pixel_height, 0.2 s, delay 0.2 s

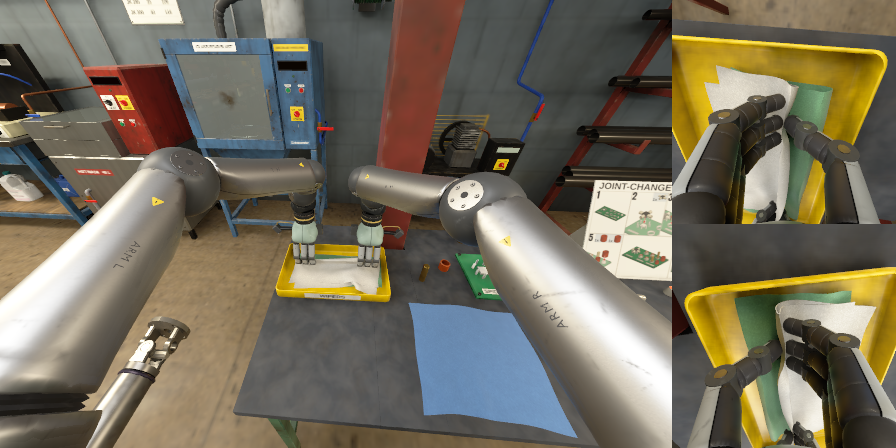R 99 537 503, -2 99 -12, -7 -12 -99, 0, tips 0 -10 143, 23 9 147, 0 8 144, -23 8 147. L -94 538 515, -1 99 -11, 7 11 99, 0, tips 0 9 144, 23 -8 147, 0 -8 145, -23 -8 147. Base. Head 6 37. Camera 560, 0 61 79, 100 0 0

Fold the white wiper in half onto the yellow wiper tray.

R366259023500500500526t500487503i500510500m500515504r500510500 L306257023500500500521t500514501i500490500m500488502r500491500 B500500500
